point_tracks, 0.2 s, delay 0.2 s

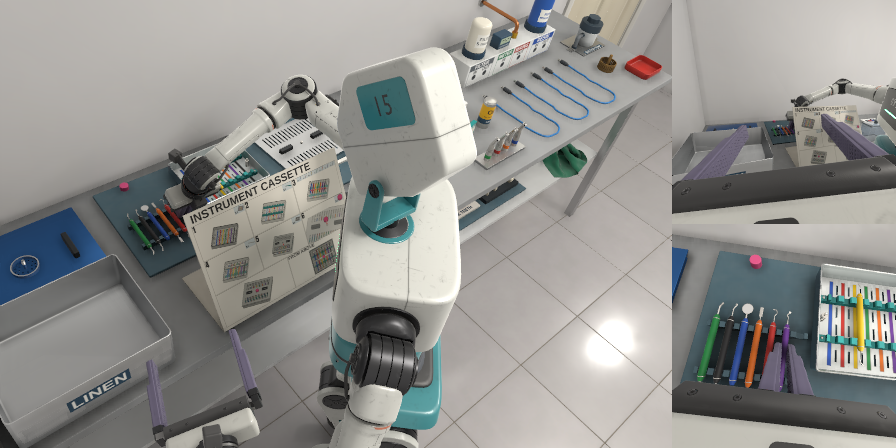R -406 -35 1610, -38 32 87, 78 -40 49, 10. L -232 213 994, -34 -67 66, 93 -33 15, 128. Base. Camera 2093, 11 -67 -73
0: (189.9, 193.7, 1.506)
1: (176.9, 212.2, 1.603)
2: (187.0, 207.8, 1.618)
10: (208.2, 417.5, 0.915)
11: (236.3, 336.8, 1.005)
12: (149.1, 369.8, 0.983)
base: (0.000, 0.000, 0.000)

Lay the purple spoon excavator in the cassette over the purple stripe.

0: (193.2, 178.7, 1.489)
1: (180.3, 198.1, 1.586)
2: (189.5, 194.3, 1.600)
10: (208.4, 417.6, 0.915)
11: (236.5, 336.8, 1.005)
12: (149.3, 369.8, 0.983)
